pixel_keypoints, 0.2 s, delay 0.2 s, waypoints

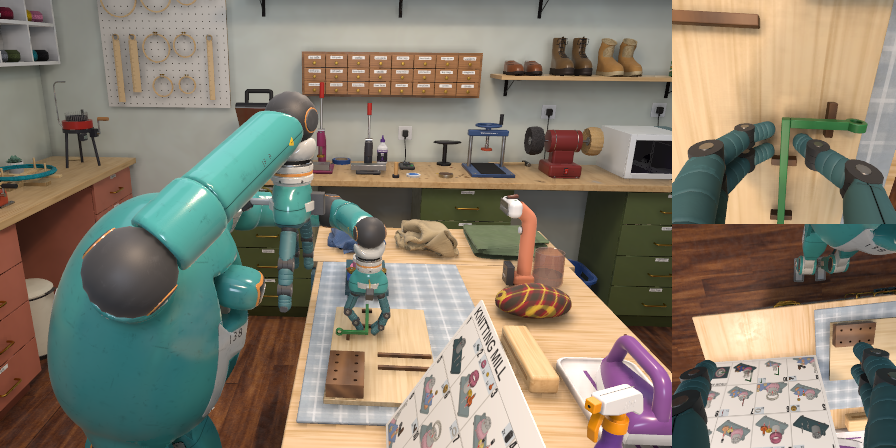R -62 81 803, -1 95 31, 9 -30 95, 126, tips 0 -75 146, 12 74 147, -12 74 147. L 74 242 1287, -1 95 31, -100 -3 6, 17, tips 0 17 146, 12 -16 147, -12 -16 147. Base. Camera 1540, 1 -95 -30

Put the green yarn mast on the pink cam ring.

R456464500 L531581499524650499536651500t500495500i500505500m500504500 B500500500
